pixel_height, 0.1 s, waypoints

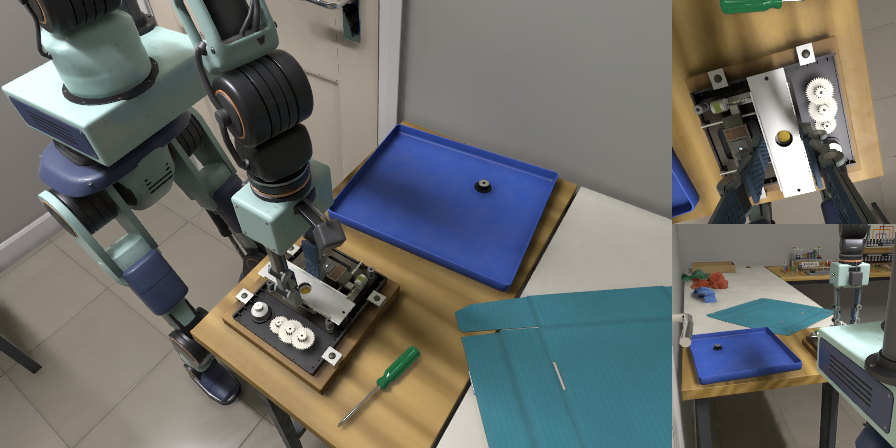R -76 500 338, 1 100 0, -60 0 -80, 37. Base. Camera 585, -5 75 65, 100 6 0

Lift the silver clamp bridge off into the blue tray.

R302273095499498500463 B500501500
